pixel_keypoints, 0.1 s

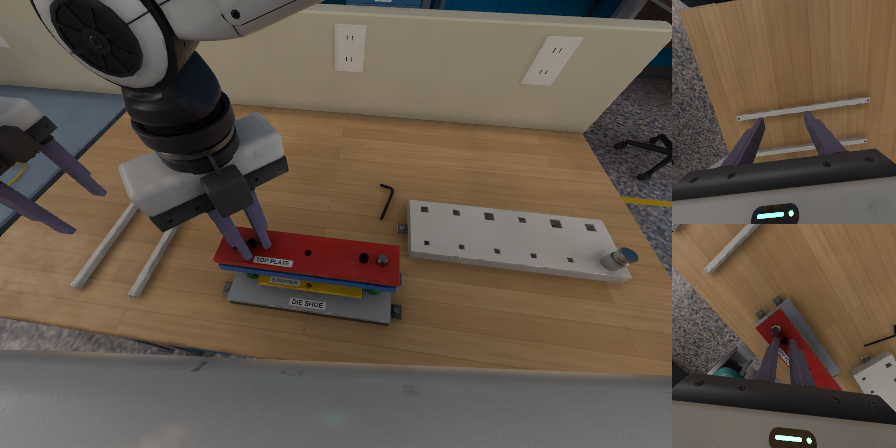R -115 27 358, 0 56 83, 81 -49 33, 18. L -449 -29 453, 0 56 83, 14 -82 55, 73. Camera 448, 0 -56 -83

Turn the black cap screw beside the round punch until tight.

R388436506407544489429506518 L173395500
